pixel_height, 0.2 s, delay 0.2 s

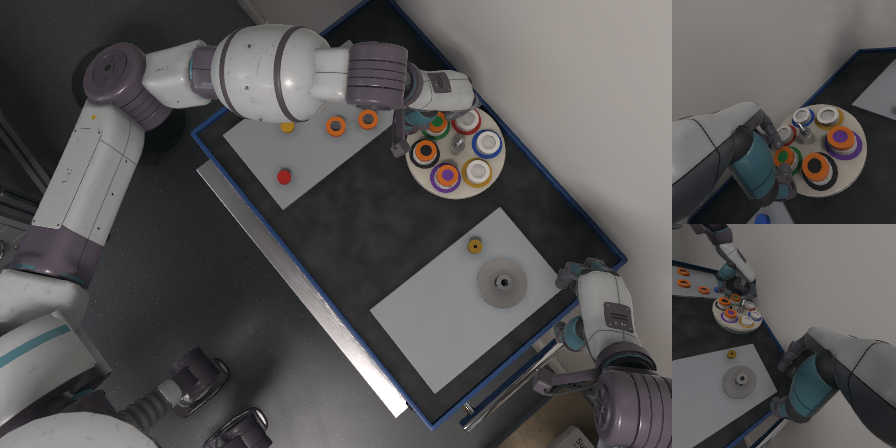R 345 886 24, 0 100 1, 27 -1 96, 46, tips 21 25 153, 34 92 155, 9 91 155. L 174 985 350, 1 100 -2, -94 1 -35, 16, tips 25 -33 133, 26 -82 135, 9 -56 78. Base. Camera 1042, 0 99 17, 100 0 0

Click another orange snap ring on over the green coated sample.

R567305155500500500501t500500500i500500500m500500500 L435118062500500501485t502480492i504519491m500500500 B500500500
